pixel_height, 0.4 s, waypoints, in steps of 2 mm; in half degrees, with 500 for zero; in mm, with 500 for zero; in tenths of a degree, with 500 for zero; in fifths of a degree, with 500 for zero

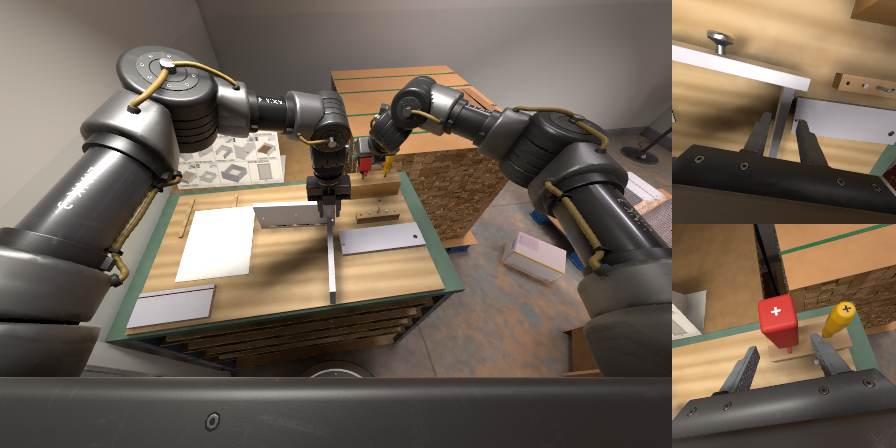R 104 428 607, -9 77 64, 99 0 15, 72. L -19 496 429, 0 100 0, 100 0 6, 36. Base. Head 0 52. Camera 1513, 0 79 61, 100 0 0

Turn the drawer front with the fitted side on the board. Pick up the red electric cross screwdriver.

R365156531 L329219490501500500500 B500500500
